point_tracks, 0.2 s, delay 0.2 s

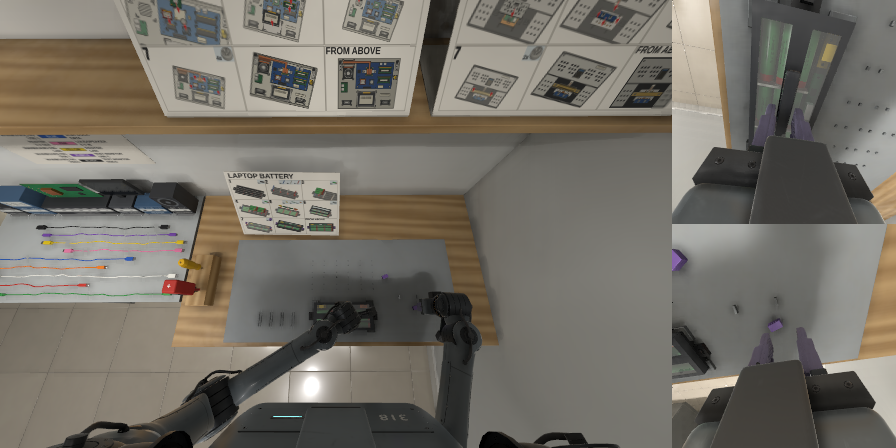R 328 303 818, 0 36 93, 100 -1 1, 36. L 28 342 832, 0 36 93, -1 -93 36, 25. Base. Head 0 69. Camera 948, 0 -36 -93
0: (439.1, 305.3, 0.706)
1: (417.2, 306.0, 0.818)
2: (432.4, 305.9, 0.818)
10: (343.8, 315.9, 0.720)
11: (342.5, 308.6, 0.840)
12: (342.7, 321.7, 0.824)
base: (0.000, 0.000, 0.000)
head: (0.002, 1.200)

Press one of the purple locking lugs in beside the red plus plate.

0: (424.5, 293.3, 0.722)
1: (405.1, 296.6, 0.833)
2: (419.7, 294.5, 0.836)
10: (333.6, 314.8, 0.697)
11: (334.8, 307.6, 0.817)
12: (332.9, 320.9, 0.801)
head: (0.000, 1.200)
